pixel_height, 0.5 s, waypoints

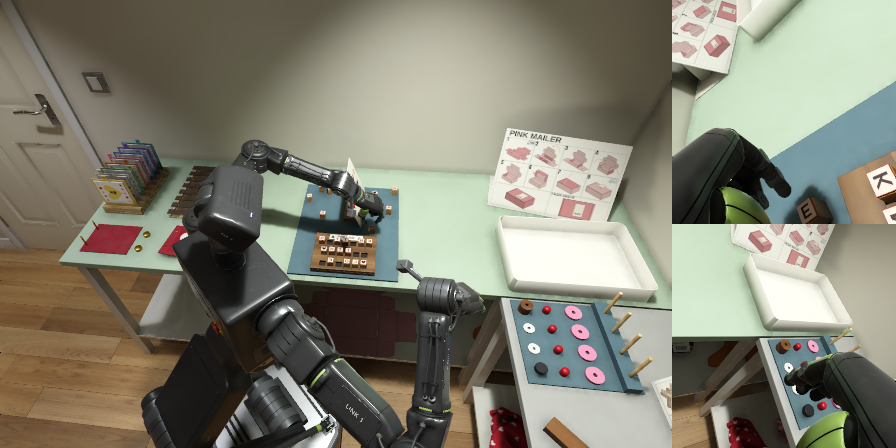R 244 816 493, 0 100 0, 78 0 62, 96, tips 15 -12 123, 21 106 124, 4 106 125, -13 107 122, -28 104 102. L 104 1035 1015, -1 99 14, -100 0 -9, 14, tips 15 -26 124, 15 -68 125, 6 -43 74, -10 -40 66, -21 -39 60. Base. Camera 1107, -2 72 70, 100 2 0

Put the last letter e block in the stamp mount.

R449314291 L371226041500500500499t500500500i500500500m500500500r500500500l500500499 B500500500
